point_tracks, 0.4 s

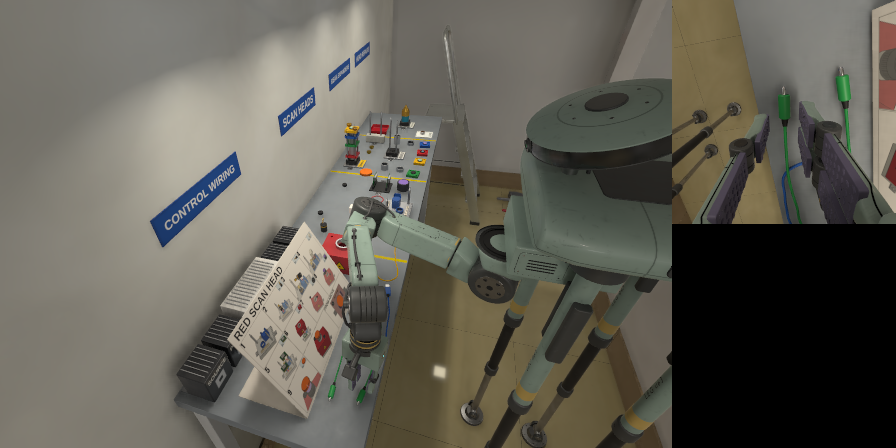R 61 358 789, 1 84 54, -88 -25 40, 28. Base. Camera 1672, -5 -79 -61
0: (363.8, 346.2, 0.724)
1: (371.6, 385.1, 0.779)
2: (352.4, 376.0, 0.798)
base: (0.000, 0.000, 0.000)

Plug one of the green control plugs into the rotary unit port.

0: (363.5, 353.6, 0.745)
1: (371.5, 390.8, 0.800)
2: (352.5, 382.5, 0.818)
